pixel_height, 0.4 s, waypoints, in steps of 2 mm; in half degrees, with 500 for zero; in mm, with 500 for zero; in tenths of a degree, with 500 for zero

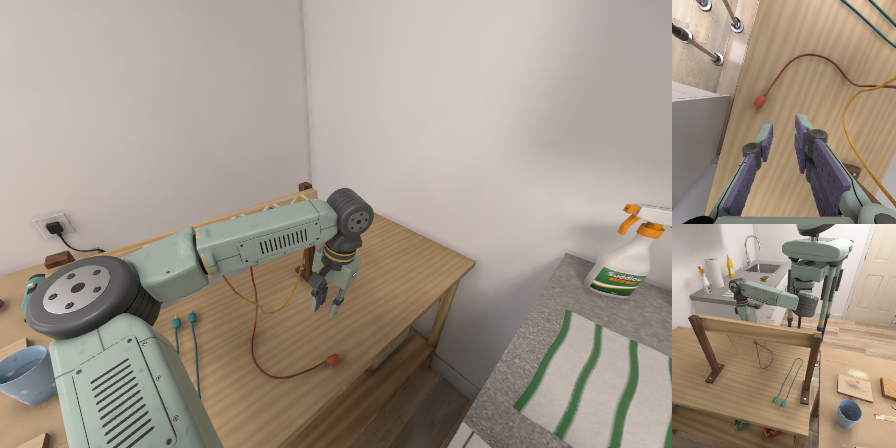R -21 452 393, -18 98 0, -84 -15 52, 28. Base. Camera 1359, 0 51 86, 100 0 0

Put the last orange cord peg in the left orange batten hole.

R332342417499561510500 B500500500
